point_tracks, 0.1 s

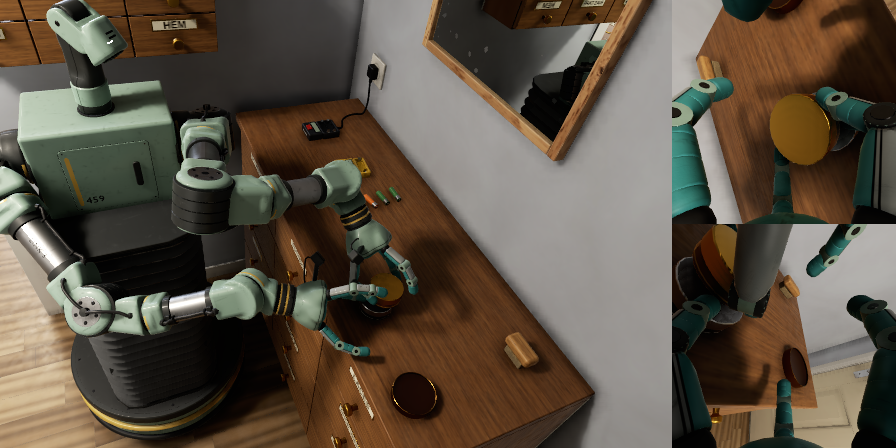R 63 175 923, 96 19 18, 12 29 -95, 127, tips 0 -72 147, 62 36 147, -62 36 147. L 112 131 965, 44 87 20, -88 47 -10, 87, tips 0 42 147, 52 -30 146, -44 -28 147. Camera 836, 11 -70 -70
0: (307.1, 302.5, 0.901)
1: (360.4, 295.9, 0.993)
2: (374.5, 331.2, 0.853)
3: (0.000, -0.072, 0.147)
4: (0.062, 0.036, 0.147)
5: (-0.062, 0.036, 0.147)
10: (364.6, 235.8, 0.940)
11: (366.9, 299.4, 0.959)
12: (412.2, 274.4, 0.970)
13: (0.000, 0.042, 0.147)
14: (0.052, -0.030, 0.146)
15: (-0.044, -0.028, 0.147)

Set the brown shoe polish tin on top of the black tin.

0: (307.1, 303.0, 0.902)
1: (360.2, 296.5, 0.995)
2: (374.5, 332.0, 0.853)
3: (0.000, -0.075, 0.146)
5: (-0.062, 0.036, 0.146)
10: (364.2, 236.4, 0.941)
11: (369.7, 298.1, 0.961)
12: (408.6, 276.6, 0.970)
13: (0.000, 0.035, 0.146)
14: (0.053, -0.030, 0.146)
15: (-0.037, -0.021, 0.147)
